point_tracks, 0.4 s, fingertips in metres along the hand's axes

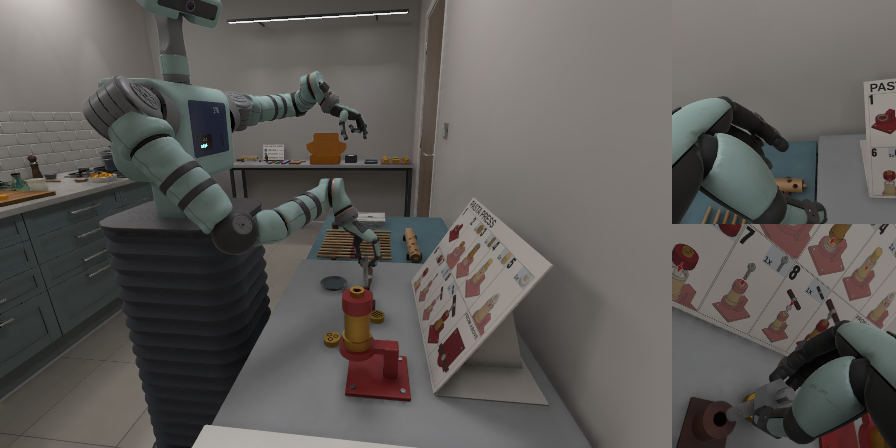R 81 99 856, 2 95 32, 83 17 -54, 21, tips 13 22 104, 17 55 105, 3 56 105. L 60 -271 996, 20 97 -16, -92 13 -36, 34, tips 13 -7 105, 13 -71 105, 5 -36 62. Base. Camera 499, -2 -95 -32
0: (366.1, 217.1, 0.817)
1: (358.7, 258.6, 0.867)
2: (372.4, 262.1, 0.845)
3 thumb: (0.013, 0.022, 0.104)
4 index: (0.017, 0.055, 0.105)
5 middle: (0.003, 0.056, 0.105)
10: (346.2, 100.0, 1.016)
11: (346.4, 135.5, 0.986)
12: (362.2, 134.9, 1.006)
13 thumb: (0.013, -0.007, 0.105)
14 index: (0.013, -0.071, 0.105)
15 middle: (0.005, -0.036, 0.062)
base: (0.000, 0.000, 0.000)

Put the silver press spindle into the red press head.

0: (366.3, 189.1, 0.788)
1: (360.6, 234.6, 0.831)
2: (370.8, 235.6, 0.823)
3 thumb: (0.014, 0.034, 0.101)
4 index: (0.017, 0.047, 0.102)
5 middle: (0.004, 0.052, 0.103)
10: (346.1, 100.0, 1.015)
11: (346.3, 135.6, 0.986)
12: (362.1, 134.9, 1.006)
